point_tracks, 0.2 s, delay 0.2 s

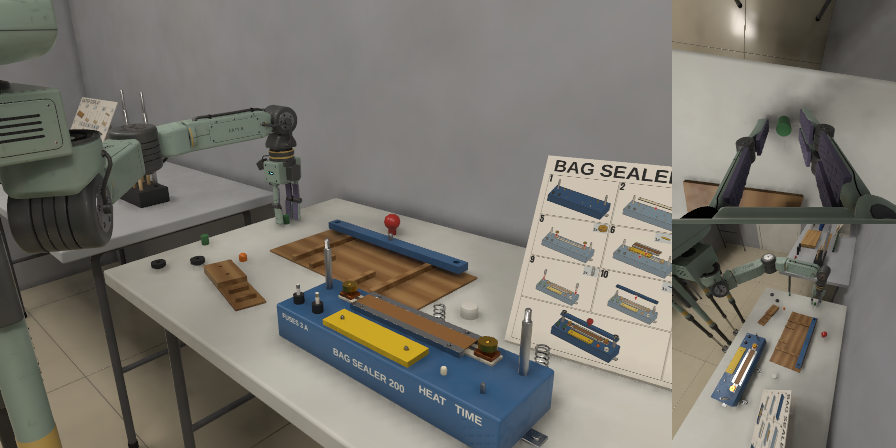R -129 -24 1397, 4 94 33, 63 -28 73, 39. Base. Camera 462, -4 -94 -33
0: (281.9, 168.7, 1.357)
1: (277.2, 216.9, 1.376)
2: (293.0, 210.7, 1.419)
base: (0.000, 0.000, 0.000)

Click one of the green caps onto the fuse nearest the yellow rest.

0: (281.7, 168.6, 1.357)
1: (281.3, 215.1, 1.387)
2: (288.8, 212.2, 1.408)
